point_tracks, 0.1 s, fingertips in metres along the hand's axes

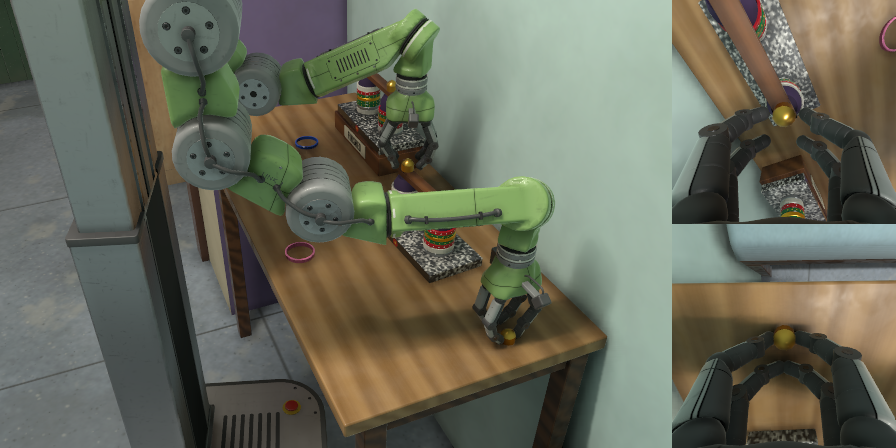R 285 175 1133, 2 82 58, -92 23 -30, 18, tips 18 -16 147, 18 18 147, -18 5 142, -18 -6 143. L 145 -133 1342, 1 82 58, -100 -2 5, 33, tips 19 24 147, 18 -24 147, -18 -24 147, -18 24 147. Base. Camera 1617, -2 -82 -58
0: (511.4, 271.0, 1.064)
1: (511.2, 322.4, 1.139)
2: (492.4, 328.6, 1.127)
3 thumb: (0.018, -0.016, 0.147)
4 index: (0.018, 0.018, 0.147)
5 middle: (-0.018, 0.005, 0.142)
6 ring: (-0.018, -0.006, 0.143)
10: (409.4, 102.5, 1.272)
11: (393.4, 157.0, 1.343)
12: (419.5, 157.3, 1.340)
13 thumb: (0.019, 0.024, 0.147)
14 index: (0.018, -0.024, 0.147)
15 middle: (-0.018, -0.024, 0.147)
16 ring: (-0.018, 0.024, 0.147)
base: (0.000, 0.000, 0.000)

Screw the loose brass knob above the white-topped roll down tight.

0: (511.5, 271.0, 1.064)
1: (507.7, 323.6, 1.137)
2: (496.1, 327.4, 1.130)
3 thumb: (0.018, 0.002, 0.139)
4 index: (0.018, -0.007, 0.137)
5 middle: (-0.018, -0.007, 0.136)
6 ring: (-0.018, 0.006, 0.137)
10: (404.7, 103.1, 1.272)
11: (390.6, 160.7, 1.332)
12: (413.1, 154.8, 1.350)
13 thumb: (0.019, 0.025, 0.146)
14 index: (0.018, -0.025, 0.147)
16 ring: (-0.018, 0.023, 0.147)
